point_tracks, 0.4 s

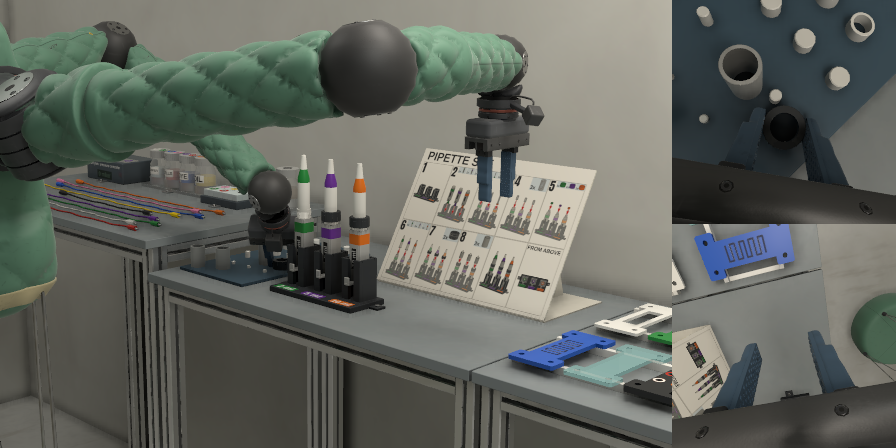R 259 -52 1804, 0 98 21, -71 15 -69, 46. L -117 79 2389, 8 68 73, 99 3 -13, 36. Camera 591, 0 -98 -20
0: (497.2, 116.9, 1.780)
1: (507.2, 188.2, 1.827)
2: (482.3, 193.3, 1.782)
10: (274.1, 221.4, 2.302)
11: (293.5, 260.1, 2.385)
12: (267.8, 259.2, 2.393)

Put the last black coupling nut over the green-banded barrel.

0: (497.3, 116.9, 1.780)
1: (507.2, 188.2, 1.827)
2: (482.3, 193.4, 1.782)
10: (274.1, 206.0, 2.296)
11: (285.3, 245.1, 2.381)
12: (276.1, 244.8, 2.384)
